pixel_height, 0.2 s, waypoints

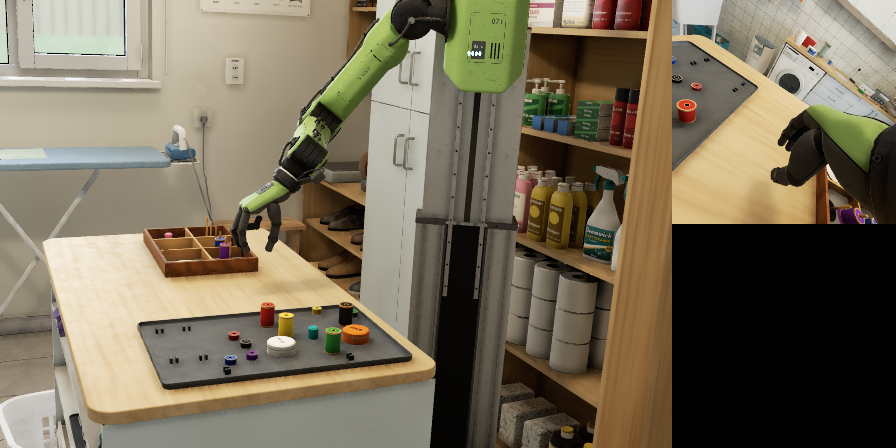R -144 464 1673, -3 100 -4, -93 -4 -35, 35, tips 14 22 125, 23 72 125, 6 71 125, -10 40 65. Base. Camera 574, 1 24 97, 100 -5 0

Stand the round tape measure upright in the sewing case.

R256245109500500500501t500500500i500501500m500500500r500500500 B531500499
